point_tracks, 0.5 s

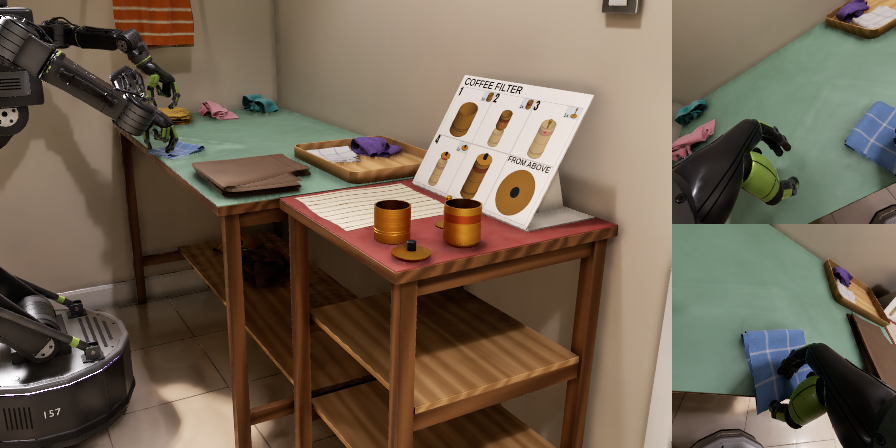R -541 -235 2124, -14 92 36, 99 10 12, 39, tips 15 21 124, 24 73 125, 7 75 126, -10 40 66, -22 40 59. L -567 -393 2286, -2 99 11, -88 3 -47, 39, tips 15 -20 124, 24 -73 126, 6 -74 125, -10 -40 66, -21 -39 59. Base. Camera 1243, -1 -95 -31
0: (159.4, 107.1, 2.081)
1: (147.7, 144.7, 2.120)
2: (167.3, 146.9, 2.127)
3: (0.015, 0.021, 0.124)
4: (0.024, 0.073, 0.125)
5: (0.007, 0.075, 0.126)
6: (-0.010, 0.040, 0.066)
7: (-0.022, 0.040, 0.059)
10: (162.0, 66.1, 2.273)
11: (153.0, 102.9, 2.272)
12: (170.9, 103.8, 2.300)
13: (0.015, -0.020, 0.124)
14: (0.024, -0.073, 0.126)
15: (0.006, -0.074, 0.125)
16: (-0.010, -0.040, 0.066)
17: (-0.021, -0.039, 0.059)
base: (0.000, 0.000, 0.000)

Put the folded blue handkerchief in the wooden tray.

0: (159.7, 102.9, 2.075)
1: (147.2, 141.4, 2.103)
2: (166.8, 142.7, 2.123)
5: (0.006, 0.073, 0.125)
6: (-0.010, 0.041, 0.066)
7: (-0.021, 0.040, 0.059)
10: (162.0, 66.2, 2.272)
11: (153.0, 103.0, 2.271)
12: (171.0, 103.9, 2.299)
14: (0.024, -0.074, 0.126)
15: (0.006, -0.074, 0.126)
